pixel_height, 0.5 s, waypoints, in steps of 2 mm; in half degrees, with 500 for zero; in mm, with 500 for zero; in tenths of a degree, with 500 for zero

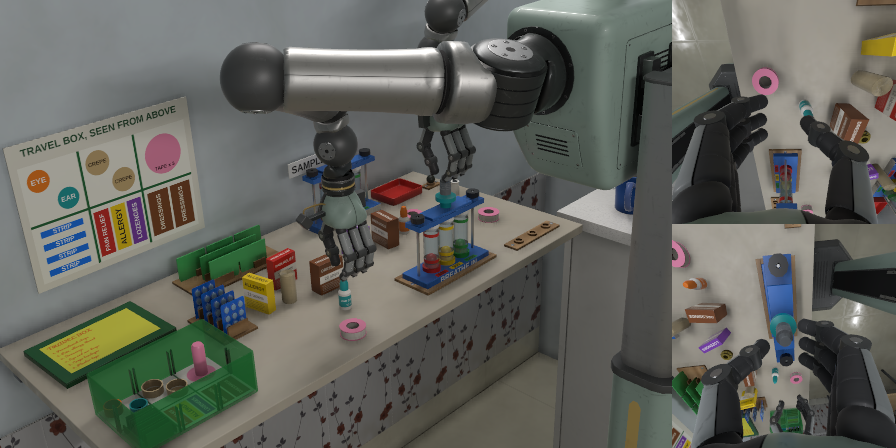R 176 628 1571, 4 100 -5, 67 -7 -74, 34, tips 0 -26 145, 23 24 146, 0 25 147, -23 24 147. L -31 726 1377, 0 100 0, -60 0 80, 39, tips 0 28 145, 23 -27 146, 0 -28 146, -23 -27 147. Base. Camera 1759, -3 42 91, 100 6 0

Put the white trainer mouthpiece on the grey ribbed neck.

R446142574500500500501t500500500i500500500m500500500r500500500 L344262517500500500499t500501500i500500500m500500500r500500500 B500500500
